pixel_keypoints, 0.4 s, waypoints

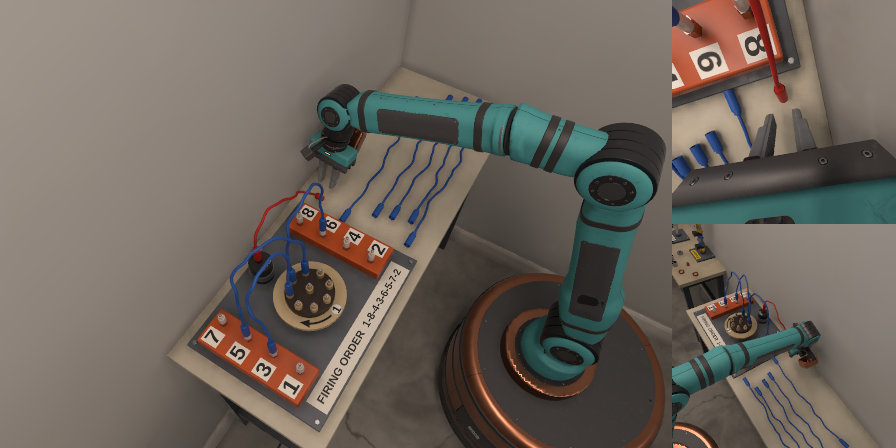R -22 -113 1201, -15 64 76, -82 -51 27, 24. Camera 1014, 2 -54 -84

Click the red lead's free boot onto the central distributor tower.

R490404514490460514478448514
